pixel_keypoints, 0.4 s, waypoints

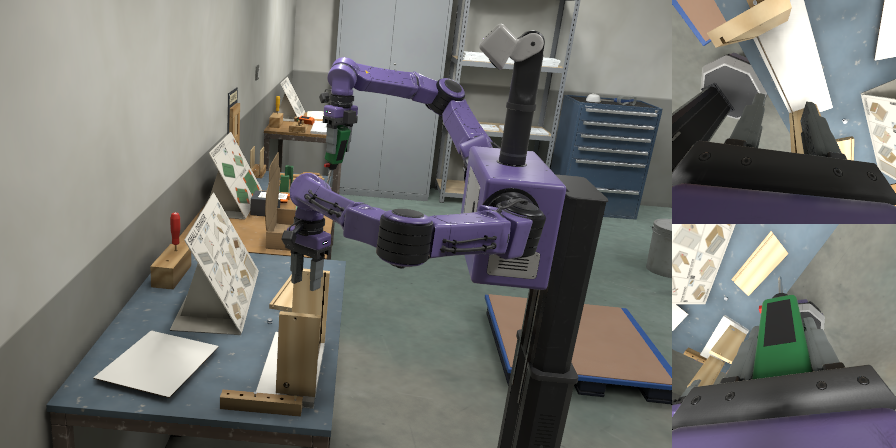R 6 -219 1877, -7 94 33, 70 -19 69, 46. L -69 130 1489, -7 94 32, -79 -25 56, 45. Base. Camera 878, 7 -94 -33

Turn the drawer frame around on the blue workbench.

R504324500494387502508384498 L473492550466555554475570543 B500500500
